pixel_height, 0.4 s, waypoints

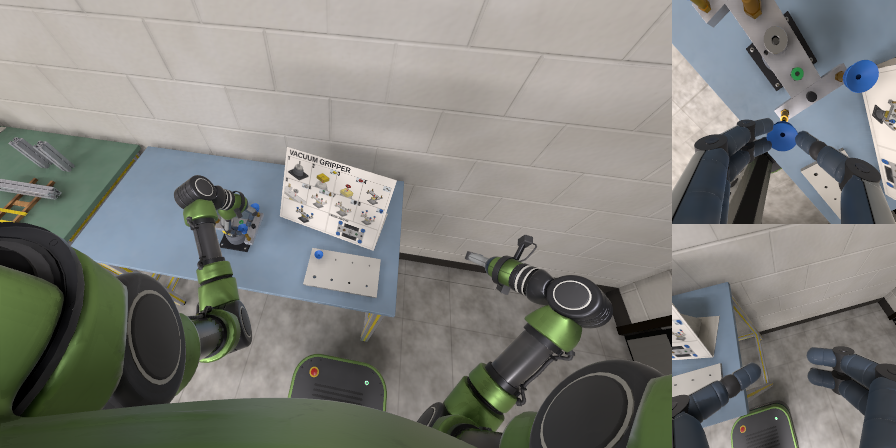R 397 637 277, 23 80 56, 93 -1 -37, 44, tips 0 -31 129, 12 30 131, -12 30 131. L -311 774 461, -3 100 -3, 78 5 62, 23, tips 0 21 144, 12 -20 146, -12 -20 146. Base. Camera 969, 0 85 52, 100 0 0

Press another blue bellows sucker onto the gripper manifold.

R491260332500500500499t500500500i500500500m500500500 L242227188500499500485t500474489i500522491m500521492 B500500500
